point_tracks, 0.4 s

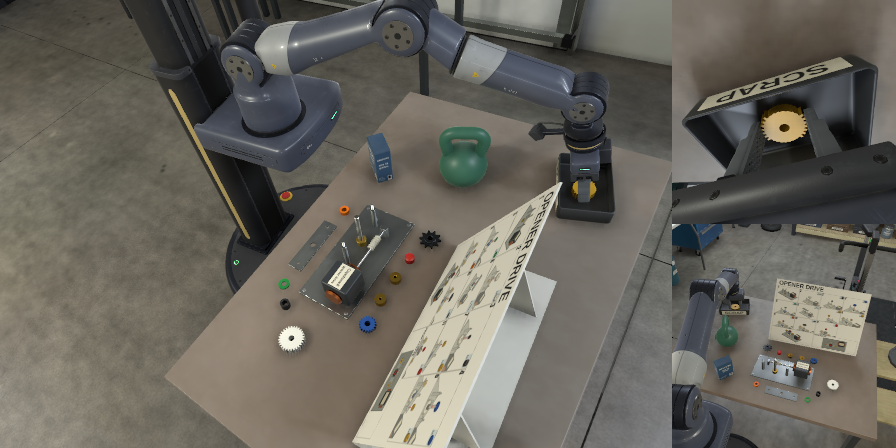R 509 -77 964, 36 63 69, 27 -78 57, 47. Base. Camera 1541, -17 -61 -77
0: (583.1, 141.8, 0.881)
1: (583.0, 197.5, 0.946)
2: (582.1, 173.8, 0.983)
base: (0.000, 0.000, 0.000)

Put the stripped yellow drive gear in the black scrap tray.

0: (583.6, 142.5, 0.883)
1: (582.9, 201.0, 0.943)
2: (581.8, 172.0, 0.989)
